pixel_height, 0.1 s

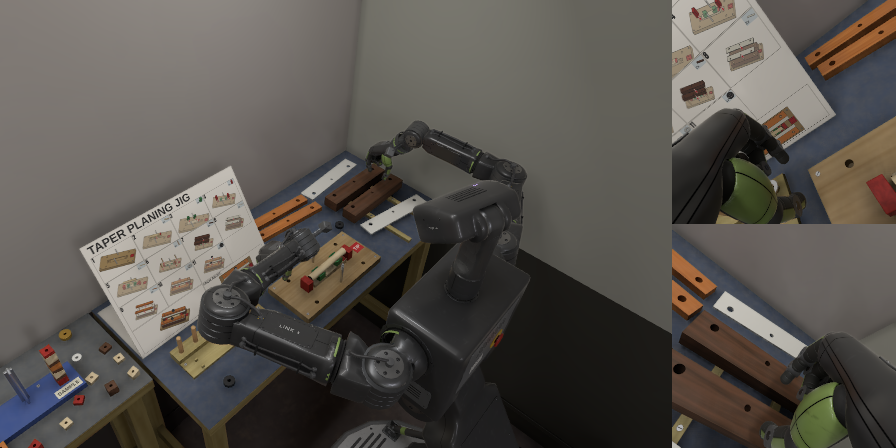R 212 1068 1390, 0 100 0, -75 -1 66, 27, tips 15 18 124, 15 76 125, 7 43 74, -10 40 66, -21 39 60. L -77 1085 955, 3 100 3, 75 0 -66, 19, tips 15 -23 125, 15 -71 126, 6 -44 74, -10 -40 66, -22 -39 59. Base. Camera 1204, 5 68 73, 100 -7 0

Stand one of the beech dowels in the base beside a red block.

R376172136500500500499t500499500i500500500l500500500 L260278119499500501499t500500500i500500500m500500500r500500500l500500500 B500500500
